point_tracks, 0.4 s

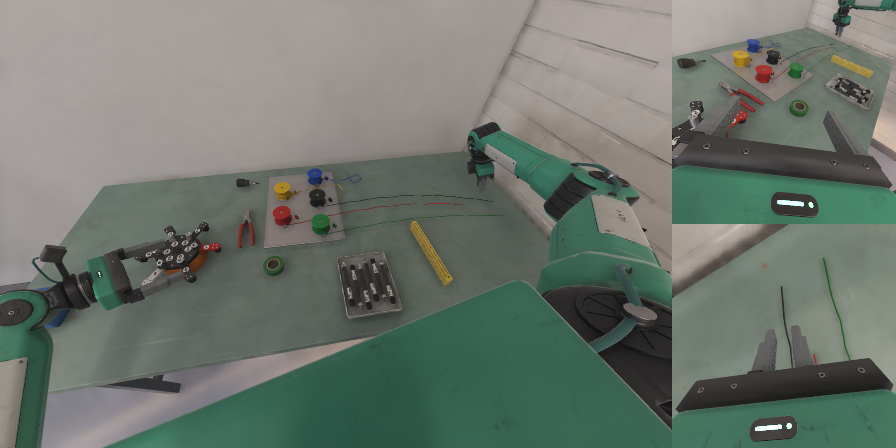R 557 -148 864, 38 64 67, -16 75 -64, 20. L -389 82 519, 69 -32 65, 70 55 -47, 110. Base. Head -20 50. Camera 641, 0 -64 -77
0: (481.7, 158.4, 0.784)
1: (478.7, 181.1, 0.877)
2: (481.3, 187.9, 0.851)
10: (94.3, 284.5, 0.440)
11: (176.8, 277.3, 0.488)
12: (157.3, 242.3, 0.549)
base: (0.000, 0.000, 0.000)
head: (-0.345, 0.874)

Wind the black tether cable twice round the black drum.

0: (487.1, 170.4, 0.815)
1: (477.4, 191.8, 0.915)
2: (479.5, 198.6, 0.889)
10: (94.7, 284.3, 0.441)
11: (177.1, 277.2, 0.489)
12: (157.6, 242.1, 0.549)
head: (-0.343, 0.875)
